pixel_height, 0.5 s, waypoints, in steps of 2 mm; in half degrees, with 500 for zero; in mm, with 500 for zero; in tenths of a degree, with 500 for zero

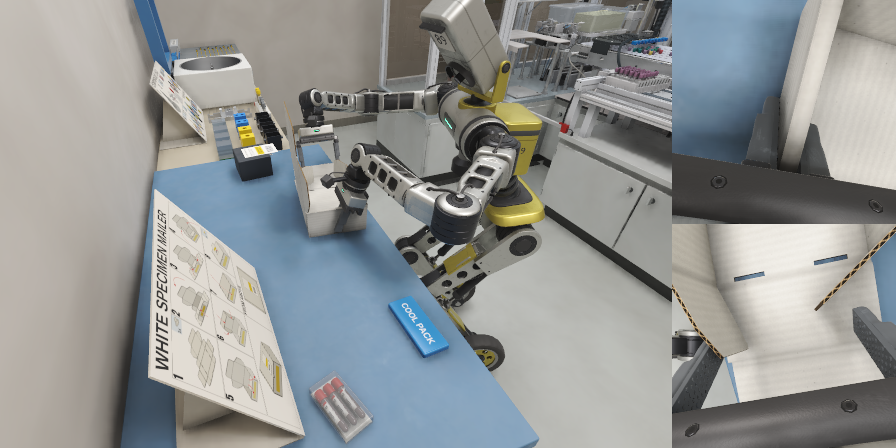R -68 561 1108, 12 88 -45, -97 1 -25, 107. L -12 595 806, -35 93 -9, -24 0 97, 10. Base. Camera 1399, -2 59 81, 100 3 0

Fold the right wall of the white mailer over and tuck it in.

R322173418500500501438 L336229396499500501497 B500500500
